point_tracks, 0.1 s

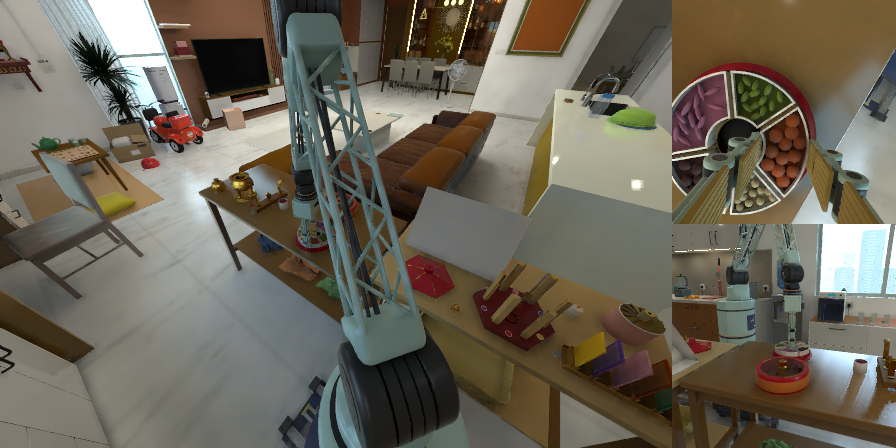R -119 68 1073, 0 77 64, -28 62 -74, 57. Base. Camera 796, 0 -76 -64
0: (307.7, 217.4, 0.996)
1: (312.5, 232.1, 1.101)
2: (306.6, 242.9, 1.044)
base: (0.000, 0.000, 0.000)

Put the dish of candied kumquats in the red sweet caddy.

0: (307.7, 217.5, 0.997)
1: (313.1, 231.1, 1.108)
2: (305.9, 244.3, 1.039)
